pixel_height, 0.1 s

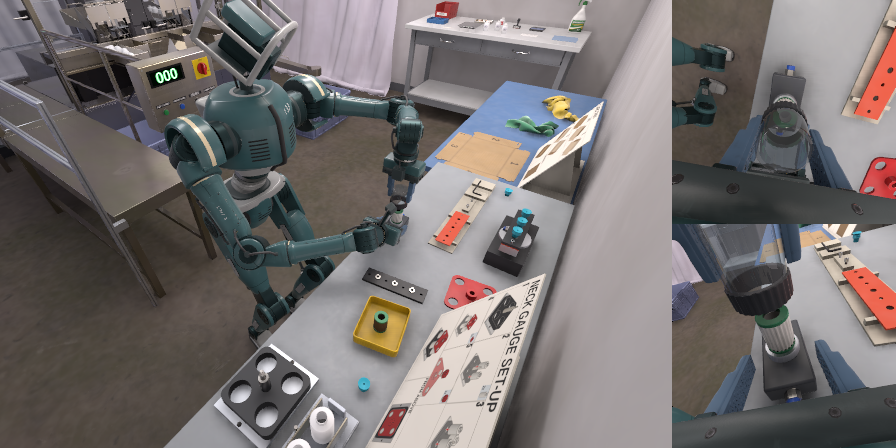R 176 706 813, 48 42 77, 85 1 -53, 67. L 191 614 844, 0 100 1, 83 1 -56, 51. Base. Camera 754, 0 65 76, 100 0 0

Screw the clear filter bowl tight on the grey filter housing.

R391227033501495499500 L399193142500500500490 B500500500
